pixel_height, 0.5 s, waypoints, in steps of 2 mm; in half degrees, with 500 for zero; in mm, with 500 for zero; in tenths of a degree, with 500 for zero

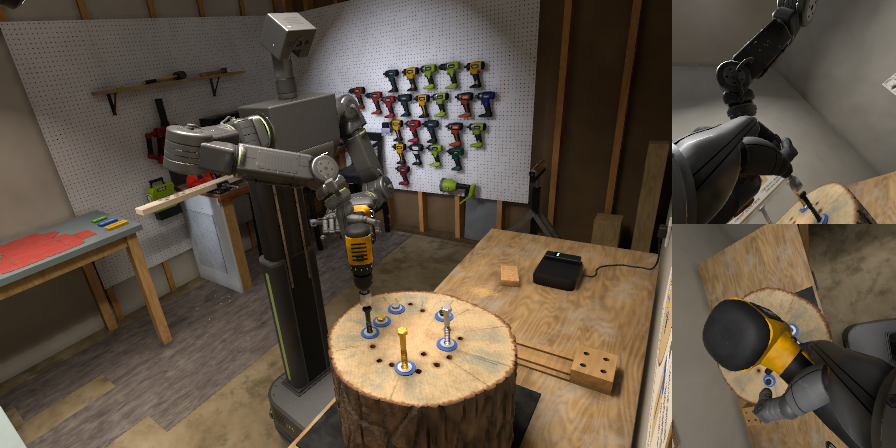R 46 397 839, 89 38 -27, -43 89 -15, 28, tips 28 19 95, 18 82 100, 5 38 76, -8 29 70, -25 43 67. L -73 455 965, -5 57 -82, 4 82 57, 0, tips 29 -55 86, 17 -35 54, 5 -34 54, -8 -32 49, -18 -32 46. Base. Camera 1566, -5 38 92, 99 12 0

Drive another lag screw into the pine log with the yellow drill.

R377240582501501502485t497550479i500491502m500495489r499506469l507490470 L331246551t500500500i500500500m500500500r500500500l500500500 B500500500
